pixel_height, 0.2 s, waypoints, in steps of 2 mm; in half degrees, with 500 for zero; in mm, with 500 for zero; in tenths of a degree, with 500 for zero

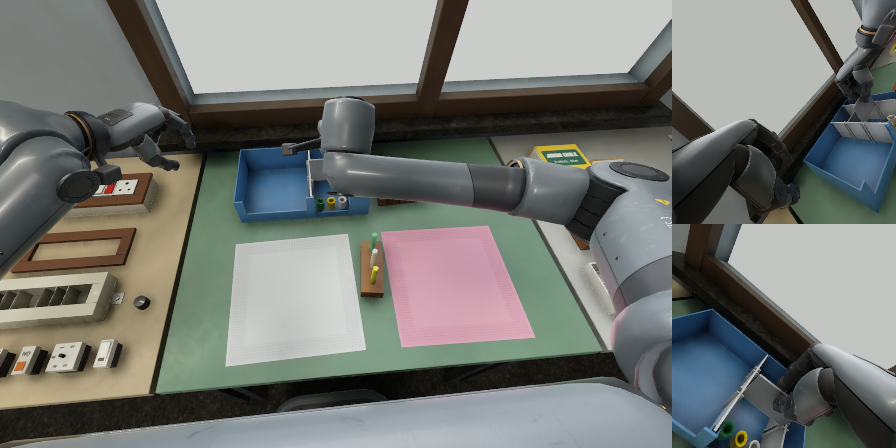R -12 460 478, 0 99 10, -11 -10 99, 0, tips 17 39 123, 24 53 125, 6 53 124, -13 42 57. L -284 380 418, 13 94 31, -36 33 -87, 30, tips 17 -23 124, 26 -70 125, 6 -70 124, -13 -41 67. Base. Camera 1363, 0 83 56, 100 0 0

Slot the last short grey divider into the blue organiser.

R330167442500499500500t502518492i499488495m500493497r500499501 L178151491500500500501t500500501i500500500m500500500r500500500 B500500500
